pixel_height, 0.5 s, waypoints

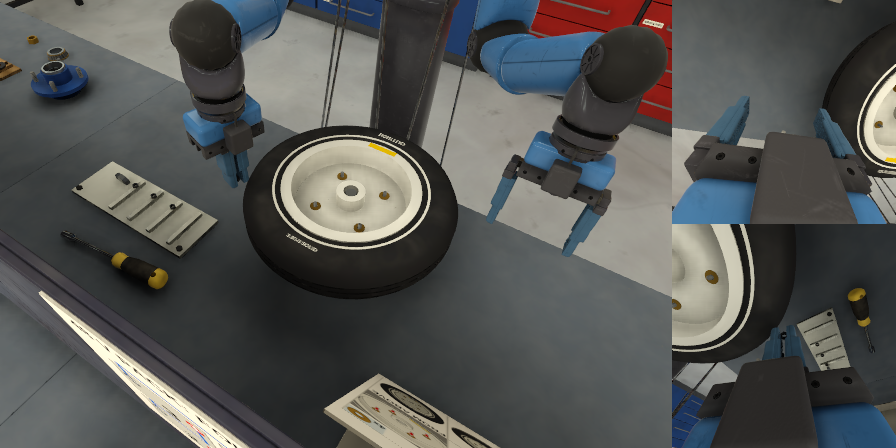R -143 477 489, 0 100 0, -76 0 -64, 9. L 280 455 374, -13 97 -21, -85 0 53, 94. Base. Camera 638, 2 77 64, 100 -3 0

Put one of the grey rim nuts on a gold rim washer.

R283184161500393499491 L530227184500500500501 B500500500
